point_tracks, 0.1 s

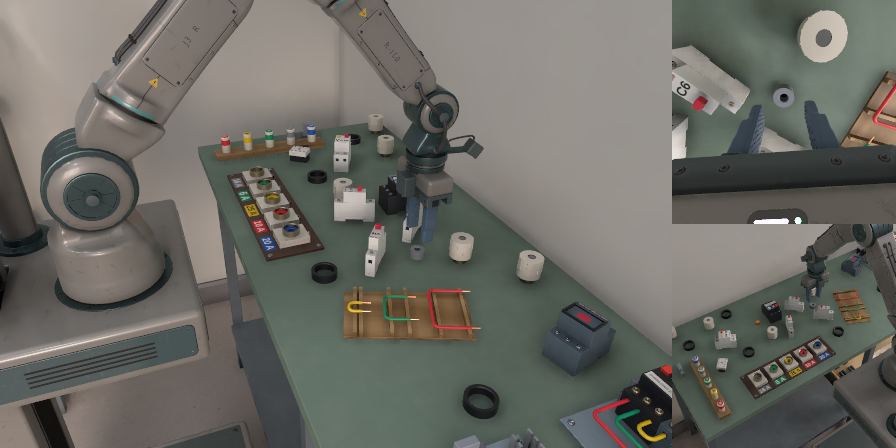R 150 7 980, 0 85 52, 36 49 -80, 42. Base. Camera 1378, 0 -85 -52
0: (424.2, 165.9, 0.917)
1: (410.4, 218.5, 1.004)
2: (427.1, 235.4, 0.955)
base: (0.000, 0.000, 0.000)

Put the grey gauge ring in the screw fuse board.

0: (423.2, 175.6, 0.927)
1: (409.7, 226.8, 1.014)
2: (426.3, 244.1, 0.965)
